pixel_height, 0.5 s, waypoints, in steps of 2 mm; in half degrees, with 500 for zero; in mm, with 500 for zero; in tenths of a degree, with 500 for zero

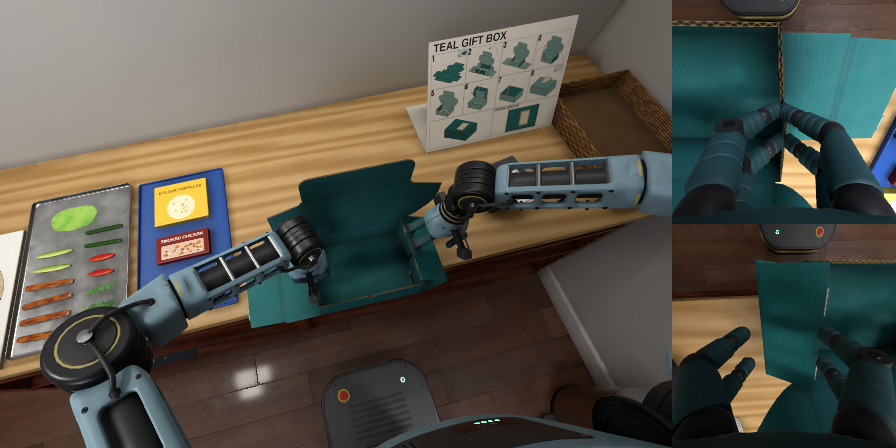R 202 688 278, -9 100 -2, -97 -9 -22, 66, tips 19 -41 131, 19 41 131, -19 44 131, -19 -41 131. L -76 737 217, -1 100 4, -98 0 -22, 0, tips 18 1 130, 19 -9 132, -19 -4 130, -19 5 129. Base. Camera 1681, -2 91 42, 100 2 0

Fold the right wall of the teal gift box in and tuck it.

R435233509491500537502t500500500i500501500m500499500r500499500 L309272467499500500500t501496499i500511495m500506497r500494498 B500500500
